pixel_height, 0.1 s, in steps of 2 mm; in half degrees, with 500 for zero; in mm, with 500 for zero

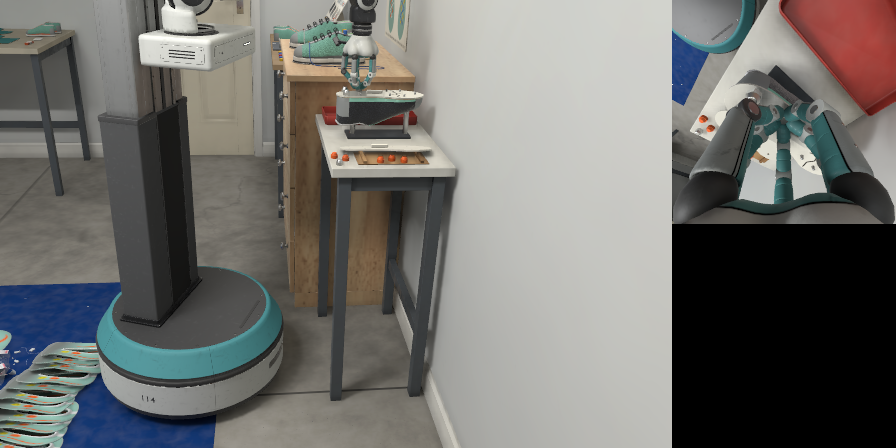R 85 405 1839, 0 100 0, 100 0 -9, 8, tips 0 -13 145, 12 -4 144, 6 10 144, -7 9 144, -11 -4 144. Camera 1379, 1 43 90, 100 -3 0

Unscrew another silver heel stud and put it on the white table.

R358085485500448500492t500508496i490503494m493490493r507492494l511504494
